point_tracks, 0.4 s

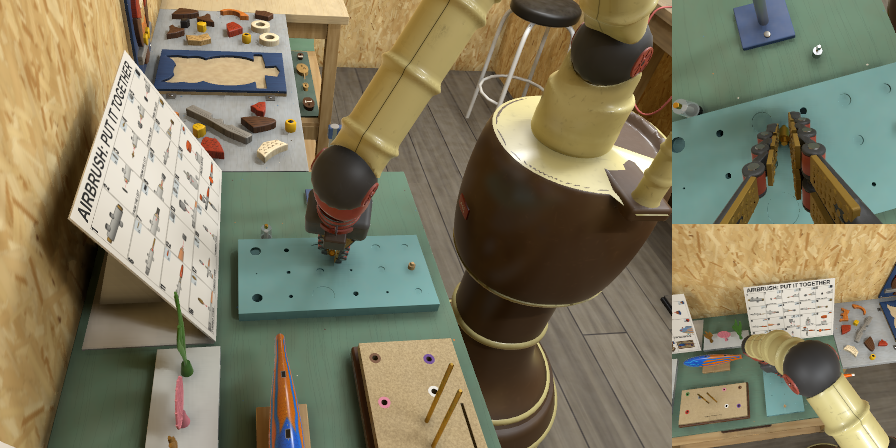R -5 40 927, -6 35 93, 99 14 1, 11. Base. Camera 713, 10 -73 -68
0: (336.0, 221.3, 0.815)
1: (323.0, 245.1, 0.927)
2: (340.8, 247.5, 0.927)
base: (0.000, 0.000, 0.000)

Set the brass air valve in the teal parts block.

0: (336.0, 222.8, 0.817)
1: (323.8, 246.4, 0.929)
2: (340.1, 248.7, 0.929)
